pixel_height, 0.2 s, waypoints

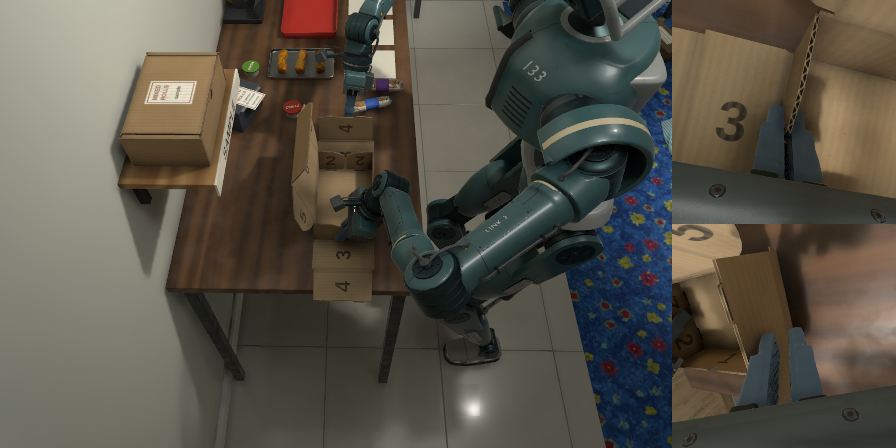R 13 956 915, -15 88 -45, 2 46 89, 10. L -6 1051 642, -49 87 2, 2 -1 100, 3. Base. Camera 1078, -1 84 54, 100 2 0

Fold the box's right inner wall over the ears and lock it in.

R347127120510500500520 L340234026500500499502 B499500500
